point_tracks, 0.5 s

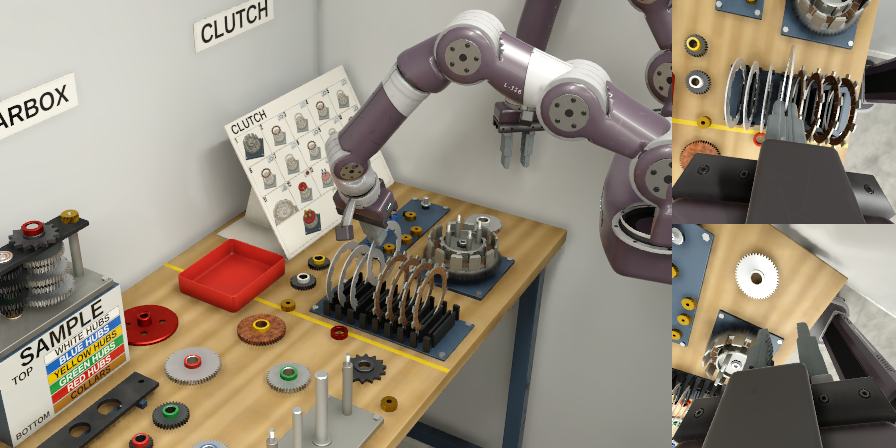R 368 -131 1923, 1 87 50, 99 -7 11, 30. L 73 20 1656, 24 57 78, 84 27 -46, 2. Base. Camera 1019, 0 -87 -50
0: (519.7, 104.7, 1.863)
1: (502.4, 159.8, 1.920)
2: (526.0, 158.2, 1.926)
10: (361.0, 193.6, 1.562)
11: (381.5, 236.0, 1.651)
12: (370.9, 232.6, 1.661)
base: (0.000, 0.000, 0.000)

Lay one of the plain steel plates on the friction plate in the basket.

0: (519.8, 104.7, 1.863)
1: (502.5, 159.7, 1.921)
2: (526.1, 158.2, 1.926)
10: (408.2, 160.5, 1.560)
11: (411.1, 199.1, 1.663)
12: (401.9, 193.3, 1.669)
